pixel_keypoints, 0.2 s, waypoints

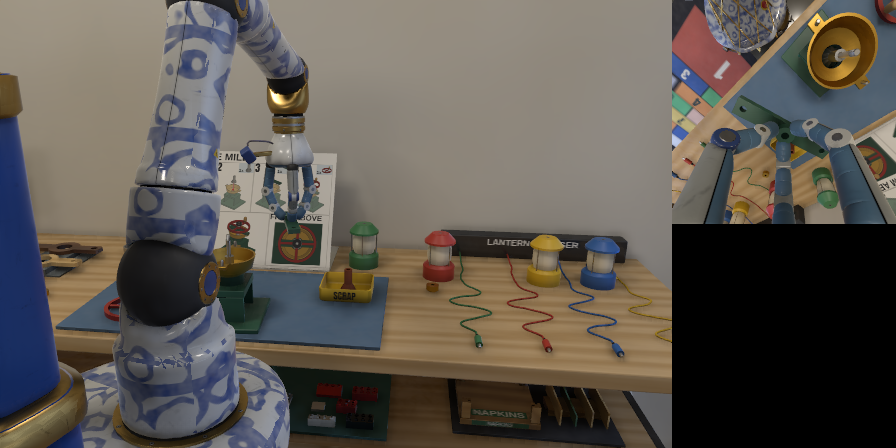R -84 -21 1075, 1 97 23, -19 -23 96, 16, tips 0 -15 146, 15 8 147, -14 7 147. Base. Camera 503, 0 -96 -28

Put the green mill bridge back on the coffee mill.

R438353491439452497439449484t500509496i483494491m517494491
